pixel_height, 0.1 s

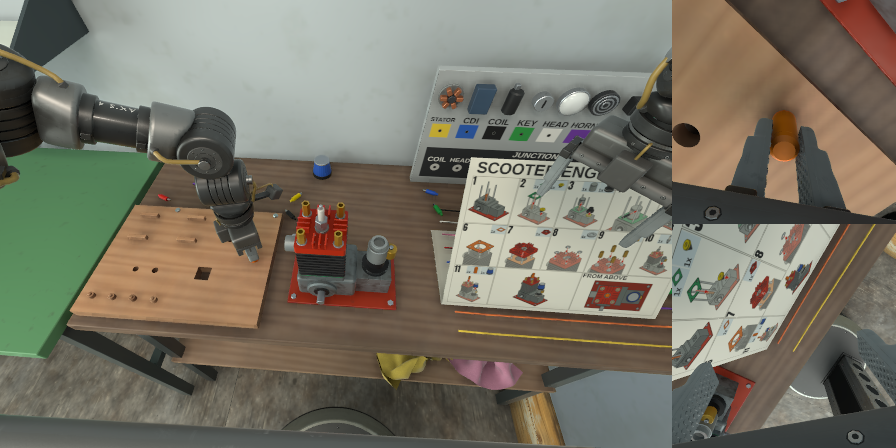R 358 341 287, 0 100 0, 62 0 -79, 110. L -186 573 368, 0 100 0, 44 0 -90, 20. Base. Camera 607, 0 79 61, 100 0 0

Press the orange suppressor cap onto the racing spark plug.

R585210266500500500500 L249244057500500500489
